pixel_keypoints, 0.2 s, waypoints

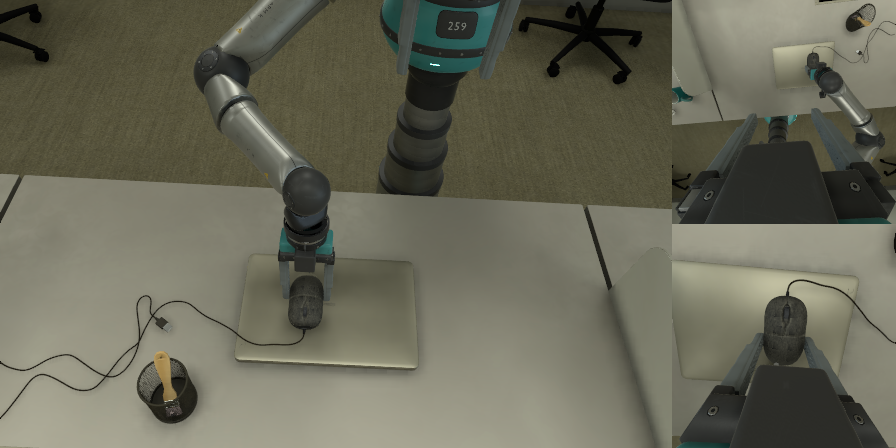R -51 118 922, -4 72 69, -100 -6 0, 59. L 119 -174 579, -4 59 81, -100 -5 -1, 80. Camera 880, 4 -59 -81

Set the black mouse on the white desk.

R445502503468578503426574503 L634117500
